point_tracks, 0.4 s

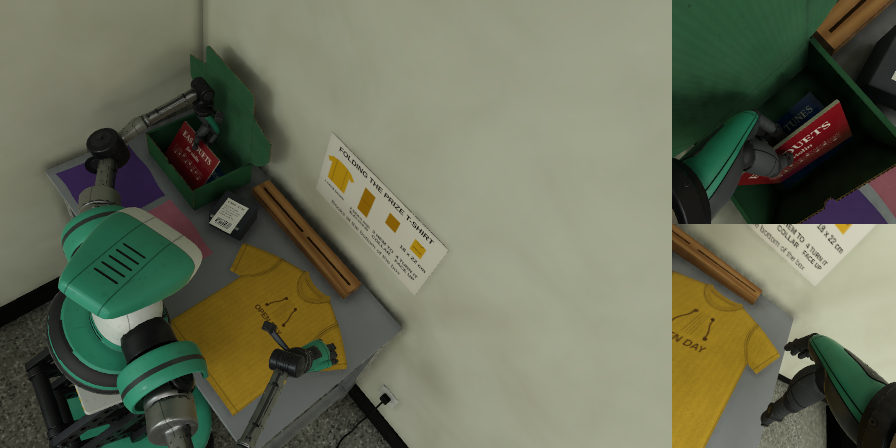R -74 362 1413, -19 53 82, 79 -41 45, 96, tips 15 -12 123, 21 106 124, 4 106 125, -13 107 122, -28 104 102. L -461 -255 1788, -60 73 33, -53 -4 -85, 1, tips 15 -38 124, 21 -54 125, 4 -54 125, -13 -54 122, -27 -52 109. Base. Camera 1534, 19 -53 -82
0: (314.5, 344.4, 1.315)
1: (288.7, 371.9, 1.387)
2: (324.7, 348.9, 1.440)
3: (0.015, -0.012, 0.123)
4: (0.021, 0.106, 0.124)
5: (0.004, 0.106, 0.125)
6: (-0.013, 0.107, 0.122)
7: (-0.028, 0.104, 0.102)
10: (215.7, 118.0, 1.748)
11: (194.4, 146.0, 1.780)
12: (199.0, 147.0, 1.797)
13: (0.015, -0.038, 0.124)
14: (0.021, -0.054, 0.125)
15: (0.004, -0.054, 0.125)
16: (-0.013, -0.054, 0.122)
17: (-0.027, -0.052, 0.109)
base: (0.000, 0.000, 0.000)

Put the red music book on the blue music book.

0: (314.4, 344.5, 1.314)
1: (288.7, 372.1, 1.387)
2: (324.7, 349.1, 1.439)
10: (215.5, 120.3, 1.757)
11: (194.5, 148.1, 1.789)
12: (198.9, 149.1, 1.806)
13: (0.014, -0.058, 0.116)
14: (0.020, -0.042, 0.120)
15: (0.004, -0.049, 0.122)
16: (-0.013, -0.051, 0.121)
17: (-0.028, -0.052, 0.109)
